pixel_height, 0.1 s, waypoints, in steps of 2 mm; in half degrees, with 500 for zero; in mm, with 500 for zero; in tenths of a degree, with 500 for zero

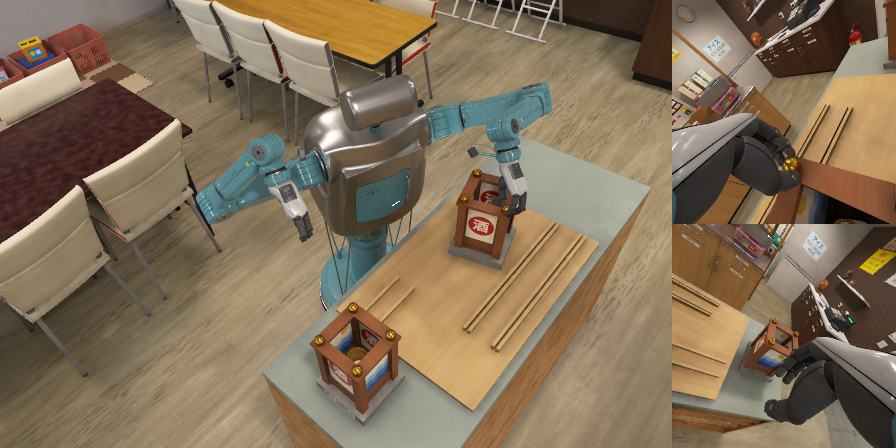R -181 946 884, 1 100 0, 42 0 -91, 35, tips 15 22 124, 24 72 125, 7 71 125. L 380 1043 1005, -5 100 0, -38 -2 92, 17, tips 14 -29 124, 25 -62 125, 6 -60 125. Base. Camera 2101, -7 73 68, 100 10 0

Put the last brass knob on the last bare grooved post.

R300228578500500500499t500500500i500500500m500500500 L505207527500496496500t500498500i500499500m500499500 B500500500
